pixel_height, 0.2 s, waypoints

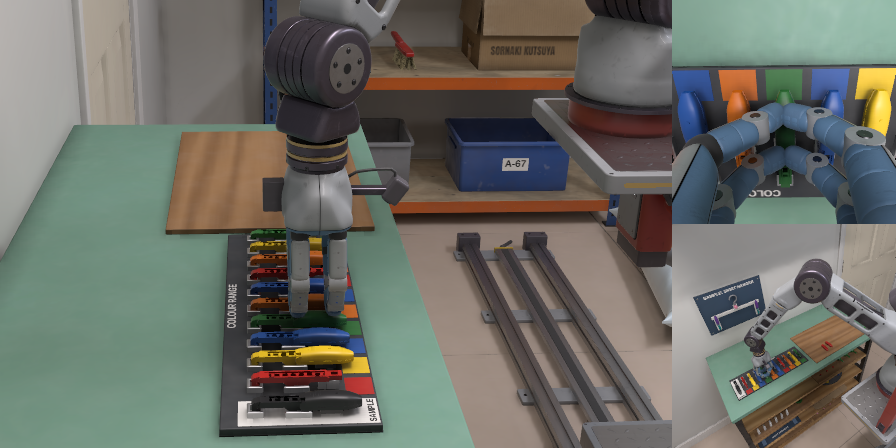R -11 471 931, 0 100 0, 9 0 -100, 0, tips 19 -5 146, 18 5 145, -18 6 145, -18 -5 145. Base. Camera 511, 1 38 92, 100 -2 0

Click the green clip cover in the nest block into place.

R315293048500500500500t500507497i500493498m500493497r500508497 B500500500
